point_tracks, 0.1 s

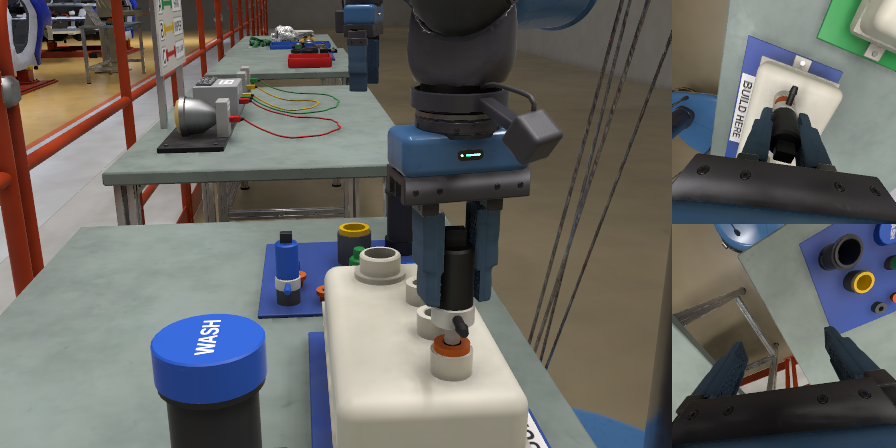R 48 -243 1224, 2 95 31, -23 30 -92, 94. L 91 46 564, 2 95 31, -98 8 -18, 30. Base. Camera 400, -2 -95 -31
0: (363.1, 5.0, 1.187)
1: (369.9, 75.3, 1.277)
2: (356.8, 83.4, 1.172)
10: (457.3, 129.7, 0.526)
11: (422.0, 285.5, 0.559)
12: (482.8, 279.2, 0.568)
base: (0.000, 0.000, 0.000)

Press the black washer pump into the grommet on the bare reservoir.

0: (363.1, 5.0, 1.187)
1: (370.0, 75.3, 1.277)
2: (356.9, 83.4, 1.171)
10: (457.0, 137.1, 0.528)
11: (440.1, 290.1, 0.564)
12: (464.5, 287.6, 0.567)
